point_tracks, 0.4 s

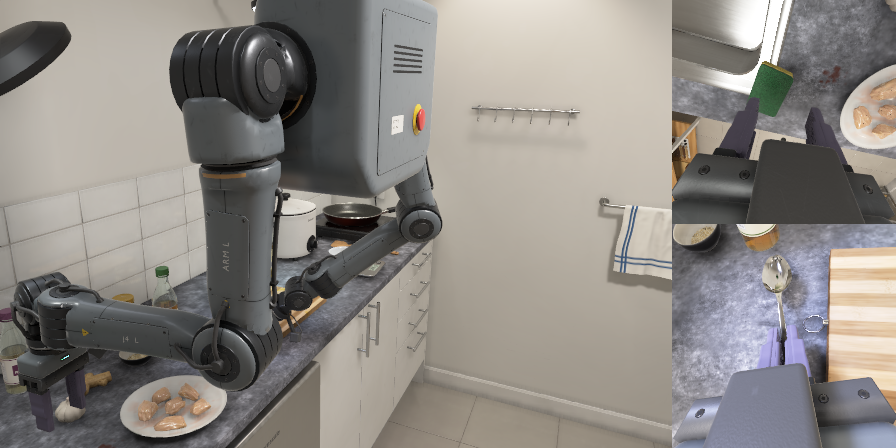R -251 294 1386, -75 57 33, 21 -27 94, 9. L -463 316 881, -2 96 28, 35 -25 90, 55. Base. Camera 708, 1 -96 -28
0: (272.7, 310.4, 1.347)
1: (238.3, 336.2, 1.372)
2: (242.4, 331.2, 1.399)
10: (51.3, 346.7, 0.848)
11: (78.4, 397.9, 0.915)
12: (41.7, 423.7, 0.847)
base: (0.000, 0.000, 0.000)

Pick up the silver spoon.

0: (272.5, 296.7, 1.336)
1: (238.4, 322.2, 1.365)
2: (241.3, 318.9, 1.384)
10: (51.3, 346.6, 0.848)
11: (78.4, 397.9, 0.915)
12: (41.7, 423.7, 0.847)
